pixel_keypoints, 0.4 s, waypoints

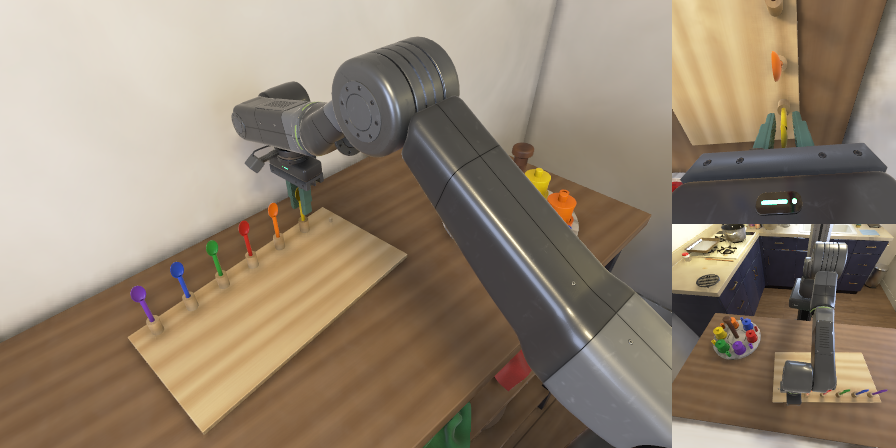R -74 -40 919, 7 76 64, -72 -41 56, 24. Base. Camera 631, -7 -77 -64

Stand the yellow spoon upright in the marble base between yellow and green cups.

R457398500467474507462468493 B500500500
